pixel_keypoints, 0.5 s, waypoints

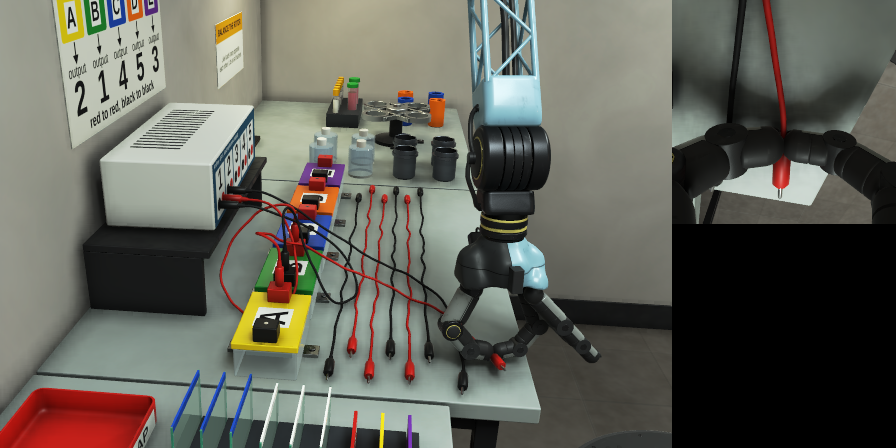R 214 182 950, -1 95 30, 99 -3 11, 0, tips 0 -12 156, 30 124 157, 0 9 158, -30 126 156. Base. Camera 550, 2 -92 -39

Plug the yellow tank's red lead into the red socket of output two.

R609398534600522536614523527t500512492i500503497m500480487r500499500 B500500500
